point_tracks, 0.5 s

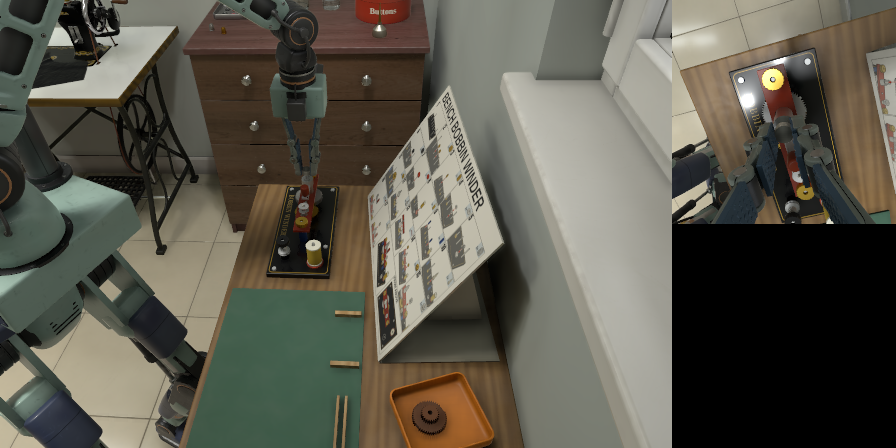R -61 -121 1025, 4 74 67, 100 3 -8, 16. Base. Camera 1512, -4 -74 -67
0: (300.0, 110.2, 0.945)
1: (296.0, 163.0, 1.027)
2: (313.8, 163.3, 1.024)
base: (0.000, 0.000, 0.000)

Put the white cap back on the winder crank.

0: (300.6, 117.3, 0.955)
1: (300.6, 169.1, 1.036)
2: (310.3, 169.2, 1.034)
